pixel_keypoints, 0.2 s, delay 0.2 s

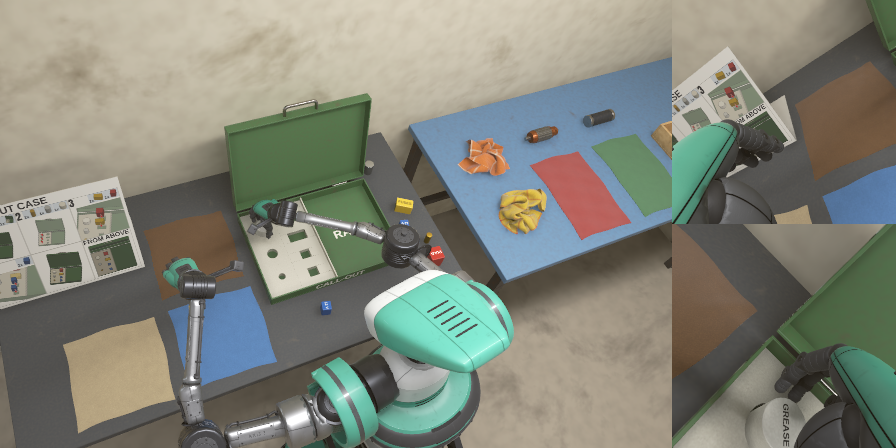R -232 8 1871, -12 54 83, -57 -72 39, 58, tips 15 10 125, 24 83 126, 6 83 126, -10 40 66, -21 40 59. L -356 154 1472, -11 53 84, 53 75 -41, 96, tips 15 12 123, 21 -106 124, 4 -106 125, -13 -107 122, -28 -104 102. Base. Camera 1637, 12 -54 -83

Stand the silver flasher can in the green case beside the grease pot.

R426463489433511488419481490t500500500i500500500m500500500r500500500l500499501 L351556500 B500500500
